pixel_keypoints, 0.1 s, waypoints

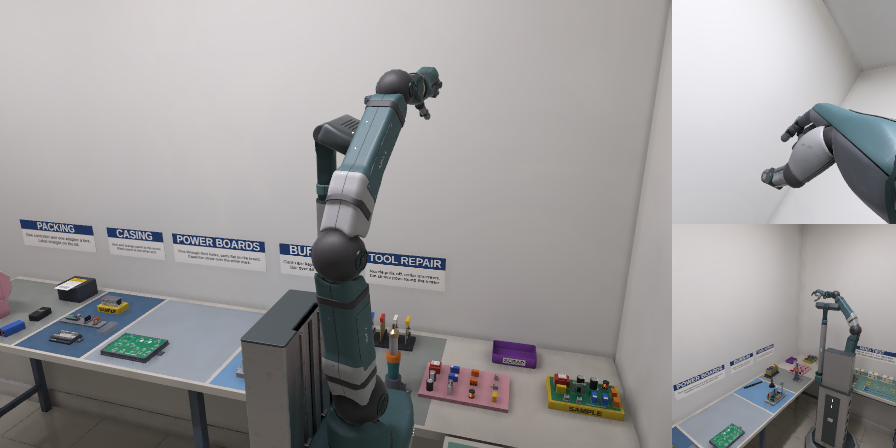R 227 -290 1225, 38 39 84, 37 -89 25, 34, tips 15 13 125, 15 79 126, 6 43 74. Base. Camera 969, -3 -96 -29

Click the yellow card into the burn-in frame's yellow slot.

R593291513601353512608321513t500500500i500500500m500500500 B500500499
